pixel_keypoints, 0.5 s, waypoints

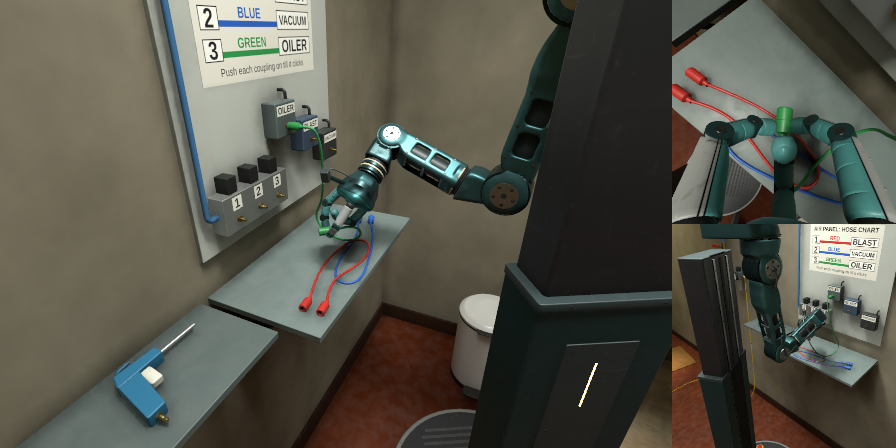R -10 16 875, -52 75 40, 18 -36 91, 20, tips 0 -17 146, 14 8 150, 18 -11 99. Base. Camera 502, -2 -89 -45

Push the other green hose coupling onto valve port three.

R502412450473471493481468472t500513493i482489488m500500500 B500500500
